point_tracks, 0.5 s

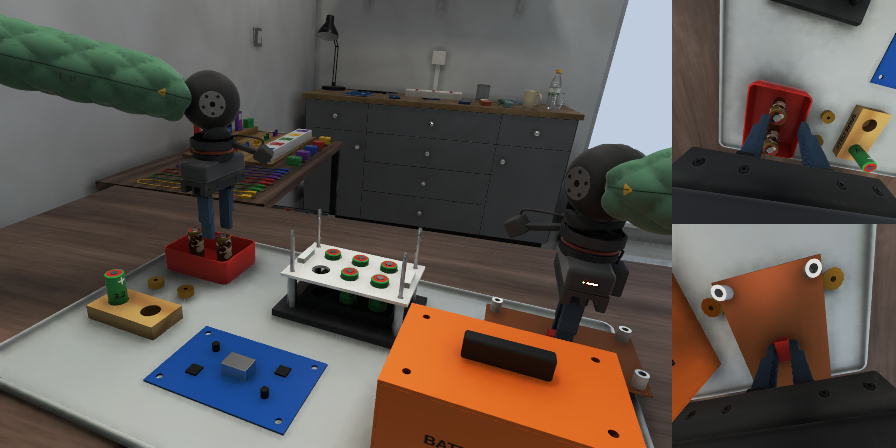R 297 146 568, -5 92 38, 37 -34 87, 18. L -203 4 737, -5 92 38, -37 33 -87, 40. Camera 389, 5 -92 -38
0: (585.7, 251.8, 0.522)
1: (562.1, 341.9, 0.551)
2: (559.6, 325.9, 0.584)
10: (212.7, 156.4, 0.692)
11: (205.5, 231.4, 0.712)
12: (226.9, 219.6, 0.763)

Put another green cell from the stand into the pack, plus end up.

0: (585.7, 250.9, 0.521)
1: (561.9, 339.6, 0.554)
2: (560.0, 326.6, 0.580)
10: (155.2, 161.9, 0.620)
11: (149.0, 245.3, 0.639)
12: (176.8, 231.2, 0.691)
